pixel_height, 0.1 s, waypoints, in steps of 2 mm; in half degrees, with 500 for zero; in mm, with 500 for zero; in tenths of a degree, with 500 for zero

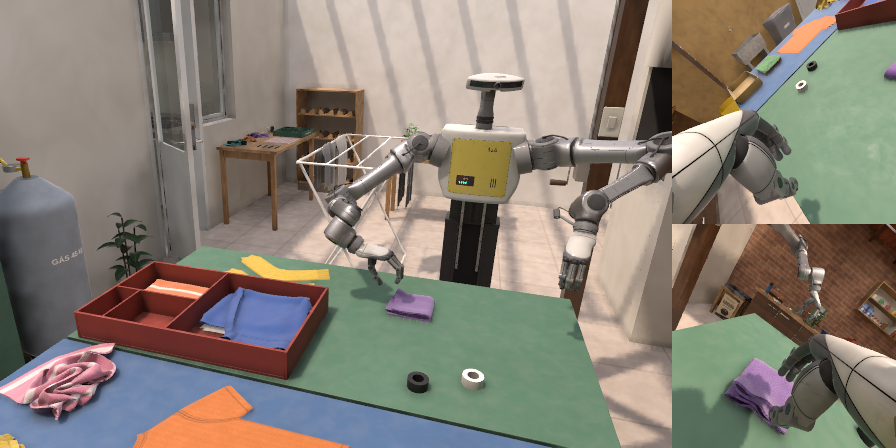R 189 701 1408, 34 94 -9, 90 -35 -26, 46, tips 14 20 134, 25 82 136, 7 82 136, -12 82 132. L 685 612 1235, 5 100 7, 53 -9 84, 34, tips 14 -26 134, 25 -76 135, 7 -76 135, -12 -77 132. Base. Camera 1595, 1 34 94, 100 -2 0

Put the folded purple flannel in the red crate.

R390275453504500514503t500499500i500501500m500501500r500501500 L566280491501500500499t500499500i500500500m500501500r500501500 B500500500
